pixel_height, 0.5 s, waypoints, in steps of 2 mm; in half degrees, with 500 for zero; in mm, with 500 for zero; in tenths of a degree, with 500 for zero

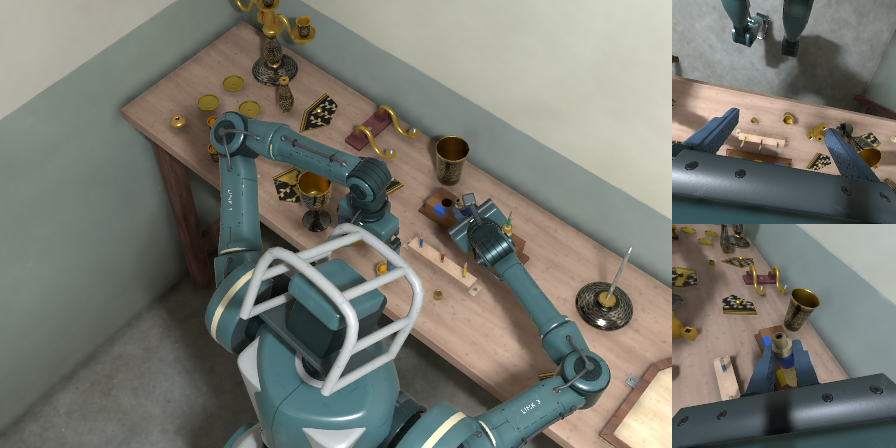R 249 1518 1123, -18 49 85, 79 -45 42, 22. L 37 1393 940, 0 100 0, -73 0 68, 110. Base. Camera 2559, -1 81 58, 100 2 0

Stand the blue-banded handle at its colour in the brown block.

R451182516506524558478 L367246583 B500500500
